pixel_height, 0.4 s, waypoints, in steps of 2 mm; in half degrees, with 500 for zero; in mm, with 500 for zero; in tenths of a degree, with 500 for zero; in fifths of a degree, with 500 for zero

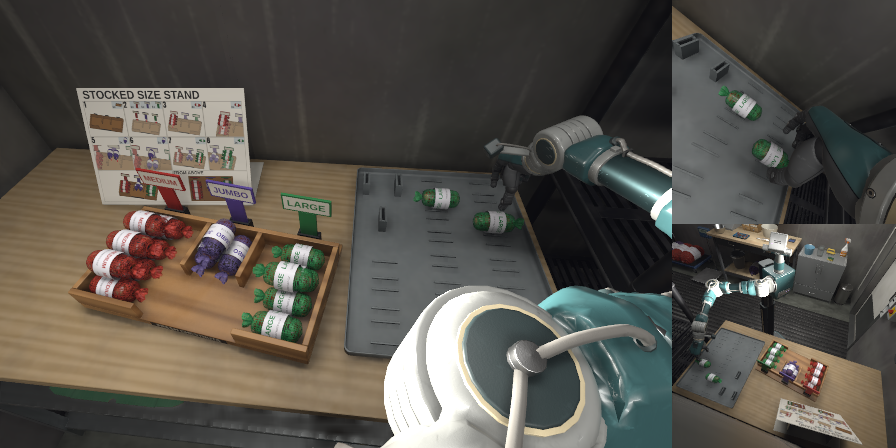R 362 508 546, 1 100 -4, 9 4 99, 40, tips 15 9 124, 15 85 125, 6 44 74, -9 40 66, -22 40 59. Base. Head -55 48. Camera 1475, 0 75 67, 100 0 0

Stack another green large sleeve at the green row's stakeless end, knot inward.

R505205456503499500499t500500500i500499500m500500499r500500500l500500499 E500500
